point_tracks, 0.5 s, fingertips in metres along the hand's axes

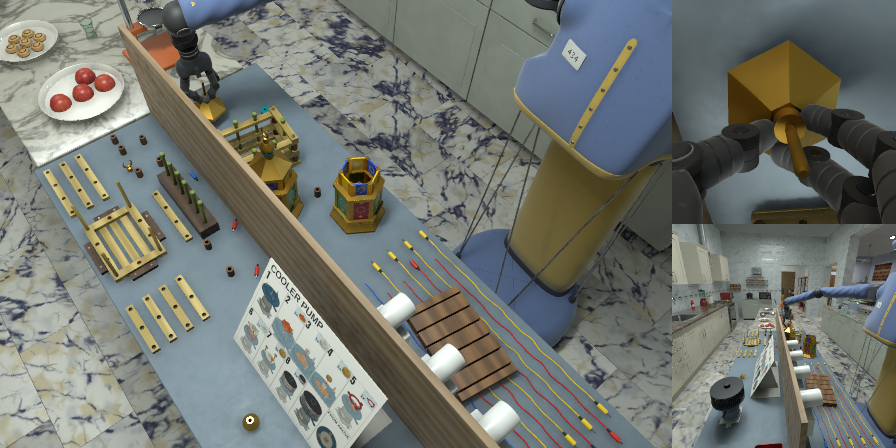R -433 -420 1847, 5 53 84, 90 -39 19, 5, tips 0 -16 176, 15 22 178, -15 1 174. Base. Camera 2202, 0 -56 -83
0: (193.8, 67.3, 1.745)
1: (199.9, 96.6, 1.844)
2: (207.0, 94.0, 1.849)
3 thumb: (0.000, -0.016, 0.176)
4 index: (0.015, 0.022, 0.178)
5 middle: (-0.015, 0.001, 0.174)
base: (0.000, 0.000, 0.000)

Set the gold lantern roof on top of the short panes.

0: (201.1, 49.5, 1.646)
1: (208.0, 81.3, 1.745)
2: (214.1, 79.1, 1.749)
3 thumb: (0.000, -0.005, 0.171)
4 index: (0.015, 0.006, 0.173)
5 middle: (-0.015, 0.000, 0.174)
